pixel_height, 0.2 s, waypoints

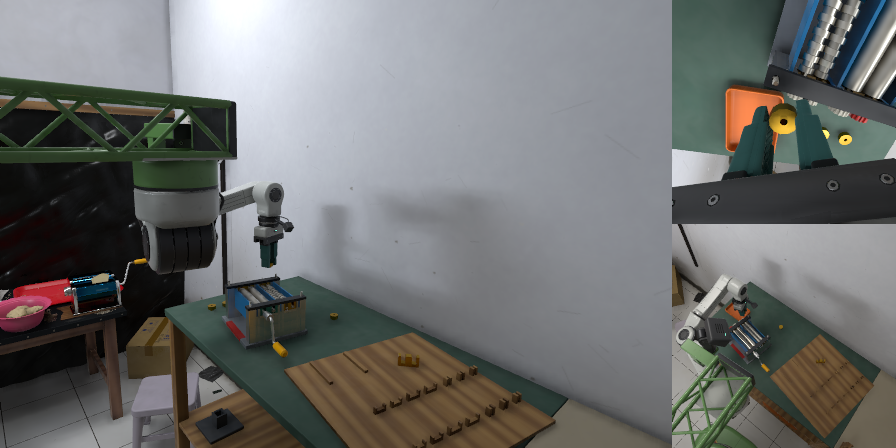R -202 402 1255, 0 100 0, -47 0 -88, 25. Base. Camera 569, 1 21 98, 100 -4 0

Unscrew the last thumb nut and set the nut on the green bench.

R261262159500552500475 B500500500
